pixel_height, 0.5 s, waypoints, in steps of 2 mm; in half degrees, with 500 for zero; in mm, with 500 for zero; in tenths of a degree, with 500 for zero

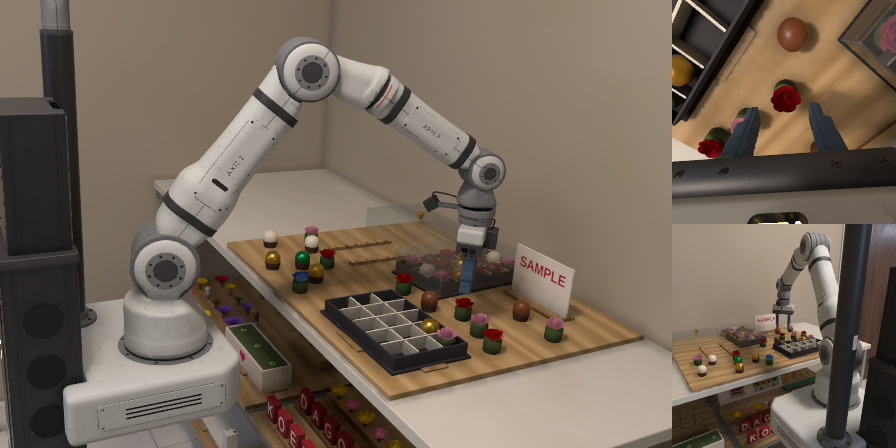R 286 533 1315, 0 100 0, 29 0 96, 50. Base. Camera 1404, 2 31 95, 100 -6 0

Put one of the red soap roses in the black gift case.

R464300415500500500500 B500500500
